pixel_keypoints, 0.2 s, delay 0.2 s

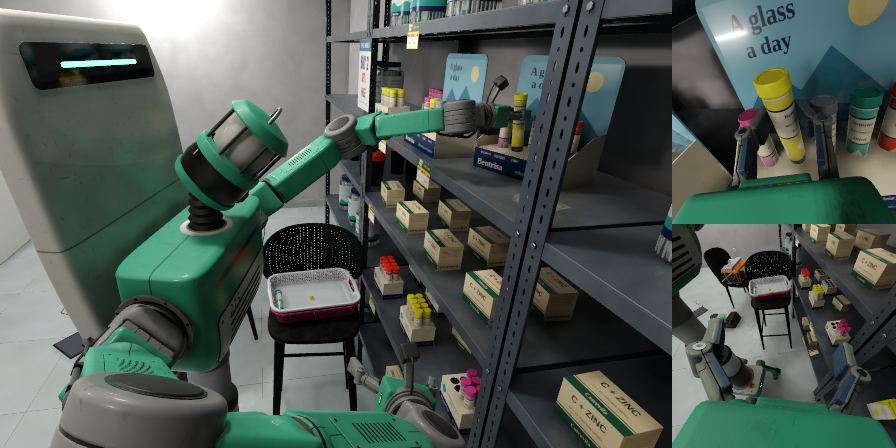R 94 256 690, -5 -6 100, 96 26 6, 116. L 482 -290 1048, 87 -17 46, 49 36 -79, 26. Base. Camera 1742, 1 -92 -40

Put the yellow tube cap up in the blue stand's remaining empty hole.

R569773500 L654330500687334513681333494 B500500500
